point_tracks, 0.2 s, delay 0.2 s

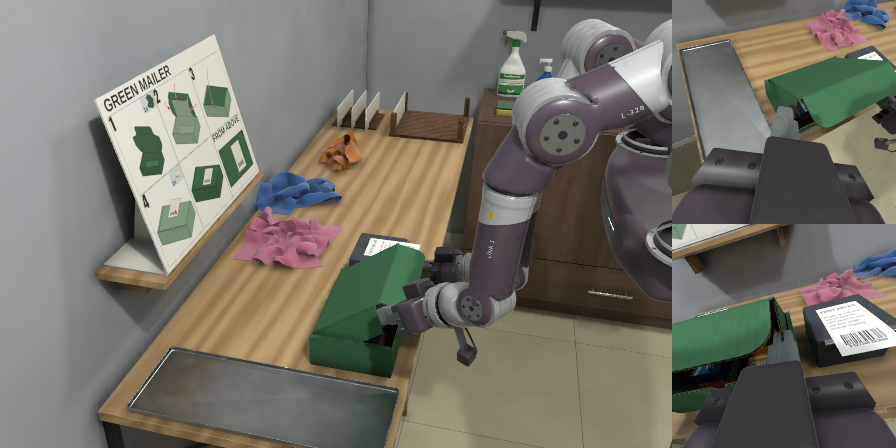R 131 95 1367, -94 2 33, 29 -42 86, 2. L 85 154 1117, -58 21 79, 74 -27 61, 0. Base. Camera 841, 0 -87 -49
0: (457.1, 269.1, 1.328)
1: (397.6, 271.5, 1.358)
2: (399.8, 266.4, 1.377)
10: (435.1, 306.6, 1.022)
11: (389.7, 312.2, 1.123)
12: (381.5, 316.5, 1.111)
base: (0.000, 0.000, 0.000)

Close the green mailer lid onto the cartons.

0: (457.1, 269.3, 1.328)
1: (397.6, 271.2, 1.359)
2: (399.7, 266.6, 1.376)
10: (400.8, 274.7, 1.046)
11: (375.3, 292.5, 1.155)
12: (365.5, 295.3, 1.146)
